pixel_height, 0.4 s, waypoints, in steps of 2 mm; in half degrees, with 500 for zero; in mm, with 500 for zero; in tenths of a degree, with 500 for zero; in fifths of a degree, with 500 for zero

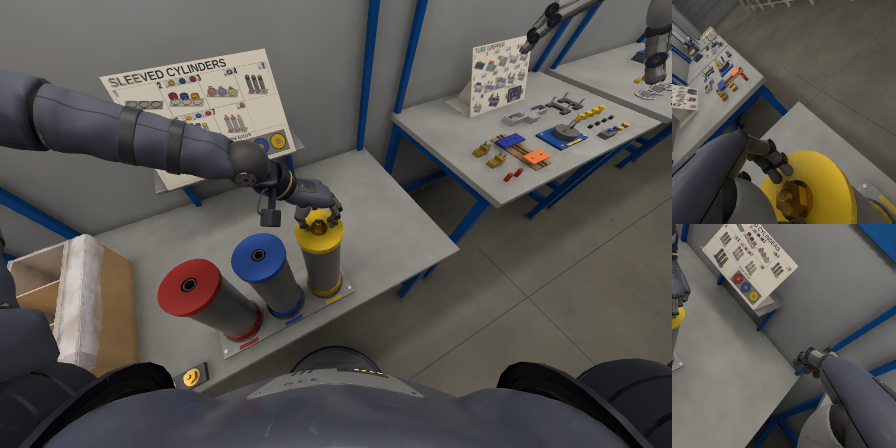R 359 138 380, 0 100 -1, -70 1 71, 96, tips 15 -32 111, 21 124 112, 4 125 112, -12 126 109, -30 121 88. L -40 435 305, 1 100 0, -95 1 -30, 42, tips 15 -18 124, 24 -75 125, 6 -75 126, -10 -41 66, -21 -39 59. Base. Head 0 55. Camera 1506, 0 82 57, 100 0 0

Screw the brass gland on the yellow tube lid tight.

R579066684t500500500m500500500r500500500l500500500 L319223535500491501492t500495500i500505500m500506500r500500499l500501499 B500500500
